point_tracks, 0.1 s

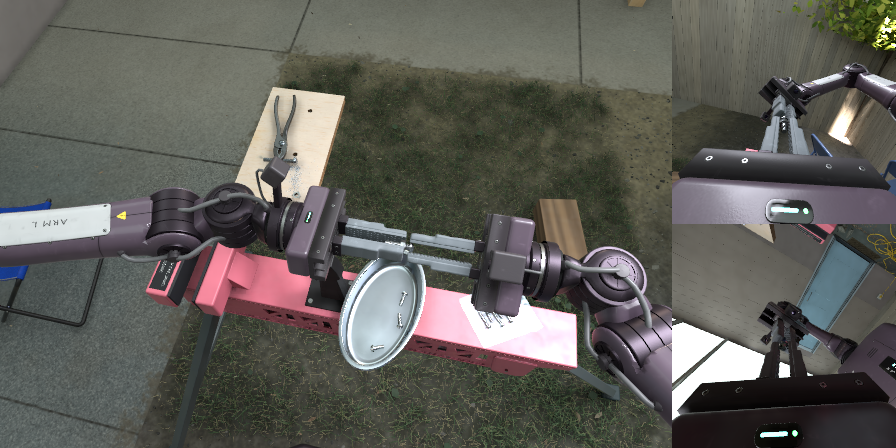R 99 30 560, -97 -17 15, -16 99 5, 12. L 71 25 566, 97 17 -16, -24 76 -60, 12. Camera 878, -6 -49 -87
0: (521.2, 266.5, 0.542)
1: (419.9, 234.9, 0.559)
2: (415.3, 261.1, 0.561)
10: (298.6, 226.7, 0.585)
11: (391.6, 254.7, 0.556)
12: (395.9, 233.5, 0.575)

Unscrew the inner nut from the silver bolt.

0: (520.4, 266.2, 0.542)
1: (418.1, 241.0, 0.556)
2: (415.6, 254.7, 0.567)
10: (298.8, 227.3, 0.586)
11: (392.9, 247.7, 0.557)
12: (394.7, 240.9, 0.575)
